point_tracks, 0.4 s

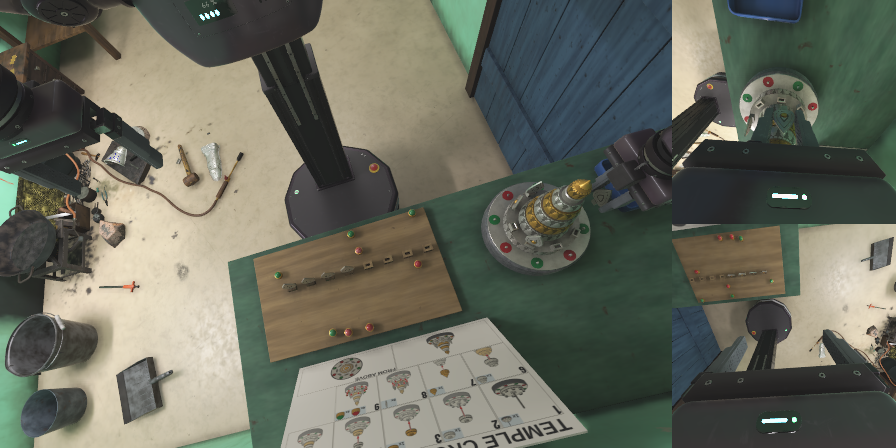R -289 -67 426, 19 31 93, -95 28 10, 110. L 473 -48 589, 5 35 94, 26 90 -35, 30. Base. Camera 778, -19 -31 -93
0: (6.2, 112.9, 0.314)
1: (155.6, 155.3, 0.420)
2: (65.7, 185.7, 0.433)
10: (659.9, 160.1, 0.477)
11: (609.4, 208.2, 0.580)
12: (594.1, 183.5, 0.598)
base: (0.000, 0.000, 0.000)

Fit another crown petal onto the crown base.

0: (5.9, 114.5, 0.315)
1: (155.3, 156.5, 0.420)
2: (65.5, 186.7, 0.433)
10: (636.3, 169.8, 0.509)
11: (587.9, 206.3, 0.618)
12: (582.8, 196.6, 0.626)
